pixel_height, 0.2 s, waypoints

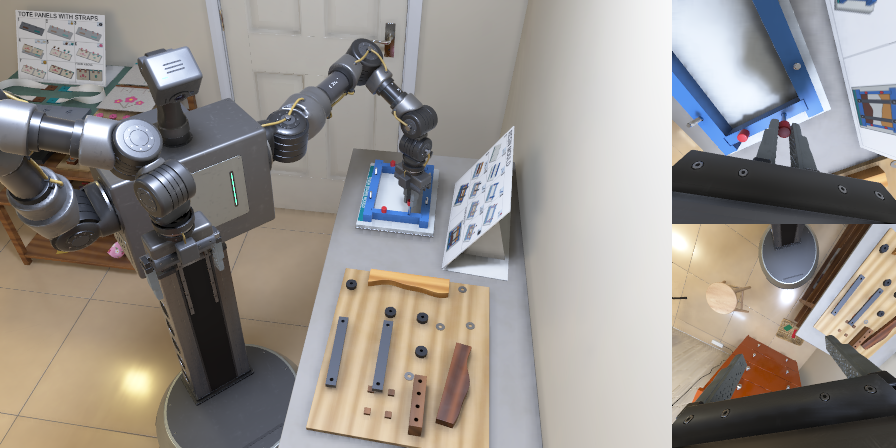R -278 787 723, 0 100 0, 82 0 58, 110. L 218 1175 1392, 0 100 0, 63 0 -78, 16. Base. Camera 1282, -1 67 74, 100 1 0

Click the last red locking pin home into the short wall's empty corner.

R188276494 L409201103500500500492 B500500500
